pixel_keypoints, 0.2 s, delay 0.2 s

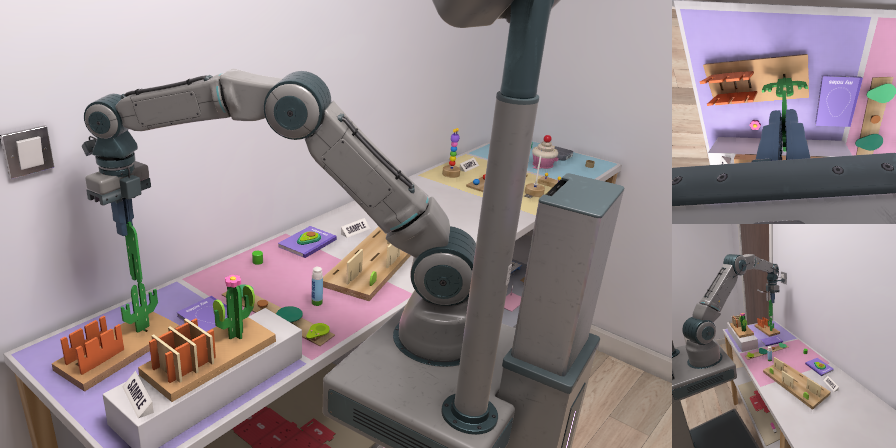R -411 7 1266, -3 90 44, 58 -35 73, 4. Base. Camera 831, 2 -90 -45

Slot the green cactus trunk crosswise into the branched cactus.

R283438510286523511295519507 B500500500
